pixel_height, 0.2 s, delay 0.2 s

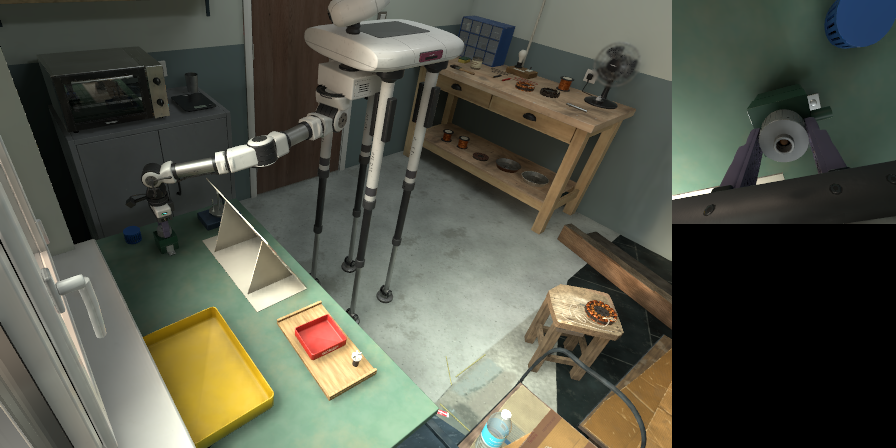R -533 959 1188, 0 100 1, -59 0 81, 46. Base. Camera 1039, 5 59 80, 100 -9 0

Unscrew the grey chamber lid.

R163228081499399499489 B500500500
